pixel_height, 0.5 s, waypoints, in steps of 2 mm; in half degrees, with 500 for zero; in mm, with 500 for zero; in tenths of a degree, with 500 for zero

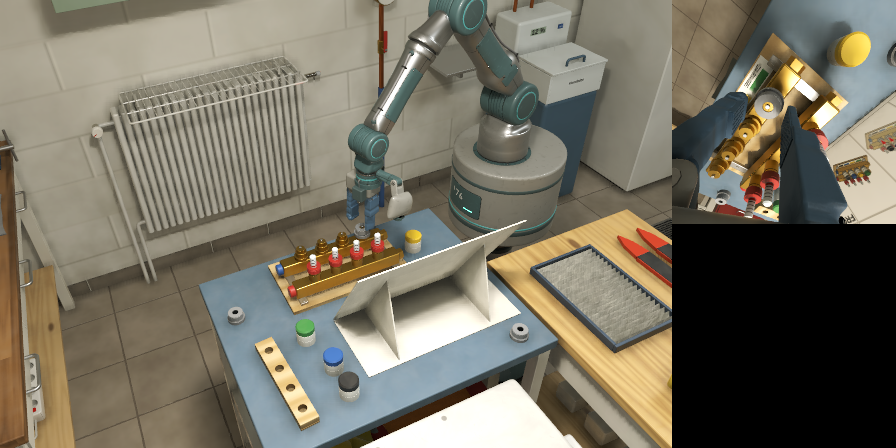R 37 999 1242, -2 100 -1, 72 1 -69, 45. Base. Camera 1973, -3 63 78, 100 5 0

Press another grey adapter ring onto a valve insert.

R414215535505564493500 B500500500
